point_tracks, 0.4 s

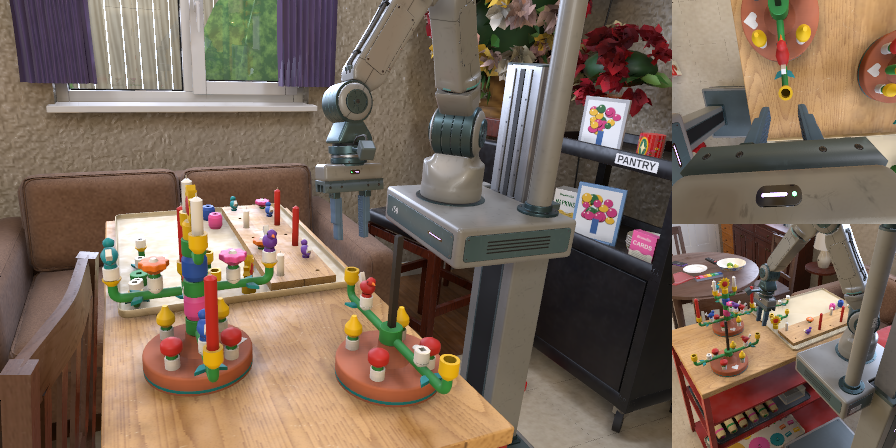R 27 13 932, 3 99 15, -92 9 -38, 38. Base. Camera 493, 4 -95 -32
0: (347.9, 162.7, 0.914)
1: (364.6, 229.0, 0.943)
2: (334.9, 232.2, 0.920)
base: (0.000, 0.000, 0.000)

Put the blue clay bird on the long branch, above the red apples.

0: (326.2, 139.8, 1.006)
1: (342.0, 200.7, 1.036)
2: (314.6, 203.0, 1.014)
